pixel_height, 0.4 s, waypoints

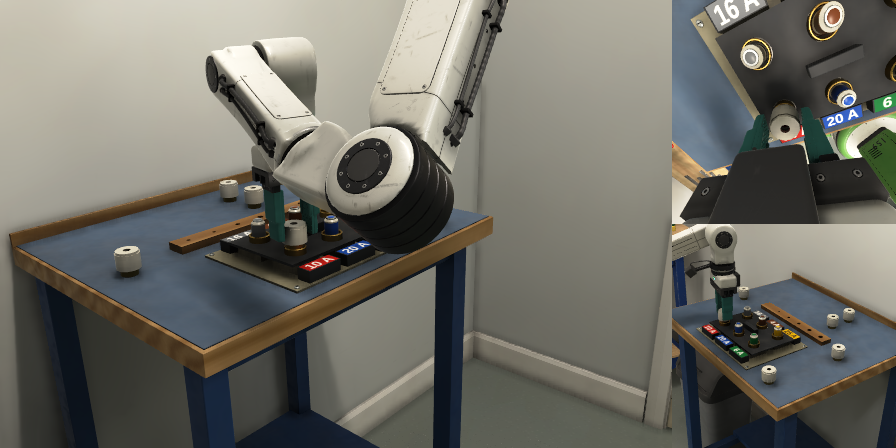R -71 308 891, 0 100 1, 83 0 56, 43. Base. Camera 373, -1 32 95, 100 3 0

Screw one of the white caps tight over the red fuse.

R293227064500388499500 B500500500
